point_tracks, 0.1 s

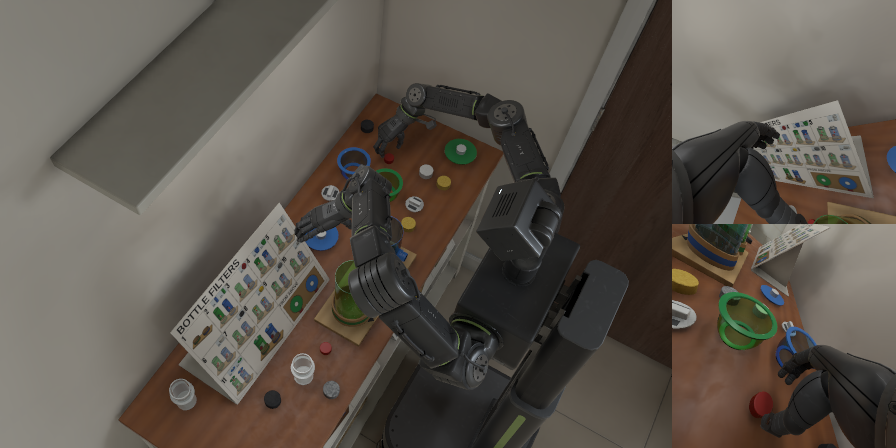R 164 -227 2084, -1 53 85, -88 39 -25, 46, tips 13 9 105, 20 69 106, 5 68 105, -9 34 56, -18 33 50. L -26 13 1591, 0 53 85, 99 -9 6, 81, tips 13 20 97, 18 -99 98, 3 -100 99, -10 -100 96, -23 -97 79. Base. Camera 1704, 0 -53 -85
0: (392.0, 122.4, 1.983)
1: (398.4, 144.4, 2.093)
2: (379.5, 152.4, 2.076)
3: (0.013, 0.009, 0.105)
4: (0.020, 0.069, 0.106)
5: (0.005, 0.068, 0.105)
6: (-0.009, 0.034, 0.056)
7: (-0.018, 0.033, 0.050)
10: (323.3, 199.7, 1.489)
11: (345.5, 226.8, 1.594)
12: (302.2, 230.6, 1.588)
13: (0.013, 0.020, 0.097)
14: (0.018, -0.099, 0.098)
15: (0.003, -0.100, 0.099)
16: (-0.010, -0.100, 0.096)
17: (-0.023, -0.097, 0.079)
base: (0.000, 0.000, 0.000)

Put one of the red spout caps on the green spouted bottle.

0: (391.3, 128.9, 2.007)
1: (397.6, 150.3, 2.117)
2: (379.1, 158.2, 2.100)
3: (0.013, 0.011, 0.104)
4: (0.020, 0.069, 0.105)
5: (0.005, 0.066, 0.105)
7: (-0.018, 0.033, 0.049)
10: (323.3, 199.7, 1.489)
11: (345.5, 226.8, 1.594)
12: (302.3, 230.5, 1.588)
16: (-0.010, -0.100, 0.097)
